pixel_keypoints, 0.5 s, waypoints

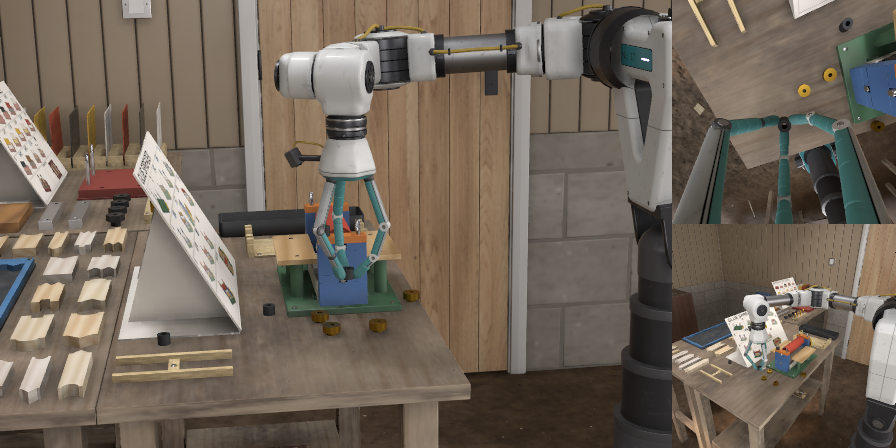R 18 70 1678, 1 97 23, 71 -17 69, 14, tips 0 -14 198, 13 7 199, -11 7 198. Base. Camera 588, -2 -97 -24

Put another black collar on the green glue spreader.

R516384566515496567521492563t500507497i489494495m512495495 B500500500
